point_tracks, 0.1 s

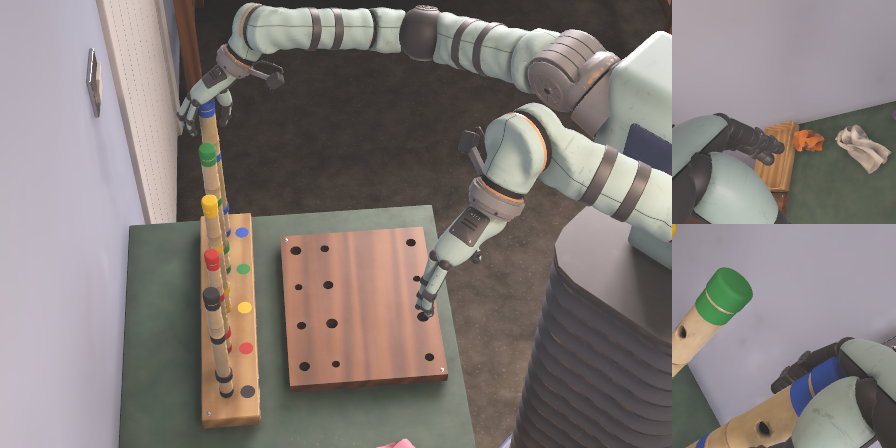R -223 -173 1917, -8 67 74, -91 26 -34, 43, tips 13 11 105, 20 67 106, 5 67 106. L 139 69 1336, 1 64 77, 69 -56 46, 81, tips 13 10 103, 18 -89 104, 3 -90 105. Base. Camera 1668, -1 -64 -77
0: (206.5, 70.3, 1.829)
1: (223.7, 119.4, 1.928)
2: (189.5, 127.7, 1.907)
3: (0.013, 0.011, 0.105)
4: (0.020, 0.067, 0.106)
5: (0.005, 0.067, 0.106)
10: (457.2, 215.8, 1.244)
11: (475.6, 255.9, 1.359)
12: (422.5, 304.5, 1.313)
13: (0.013, 0.010, 0.103)
14: (0.018, -0.089, 0.104)
15: (0.003, -0.090, 0.105)
base: (0.000, 0.000, 0.000)

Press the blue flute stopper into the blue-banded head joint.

0: (205.5, 69.6, 1.828)
1: (223.5, 118.5, 1.927)
2: (189.1, 127.0, 1.906)
3: (0.012, 0.011, 0.105)
10: (453.9, 215.4, 1.245)
11: (472.8, 255.5, 1.360)
12: (419.7, 304.1, 1.314)
